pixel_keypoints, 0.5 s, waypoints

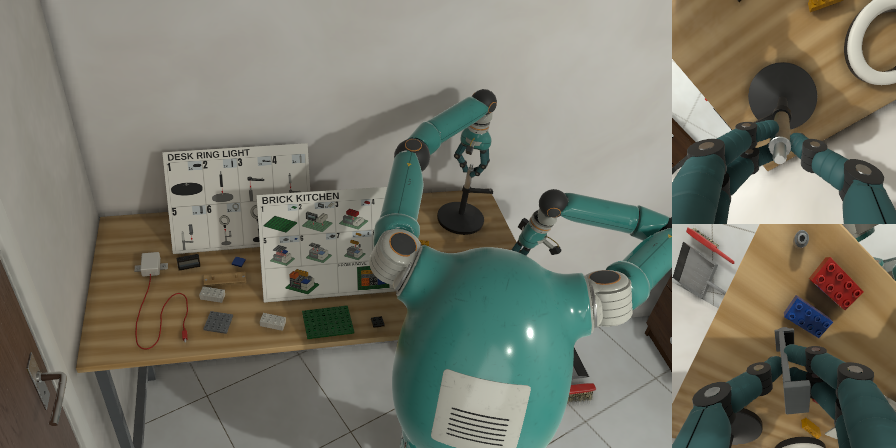R 506 98 1877, -19 64 74, -69 45 -57, 0, tips 0 -8 145, 12 8 146, -12 8 146. L 404 -165 2031, -3 75 66, -88 -33 33, 7, tips 0 12 144, 12 -13 146, -12 -11 146. Base. Camera 1416, 3 -75 -67

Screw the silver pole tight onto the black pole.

R697510500t500526484i500475486m500476486 L639368501633414502633419499t500477487i500520491m500519491 B500500500
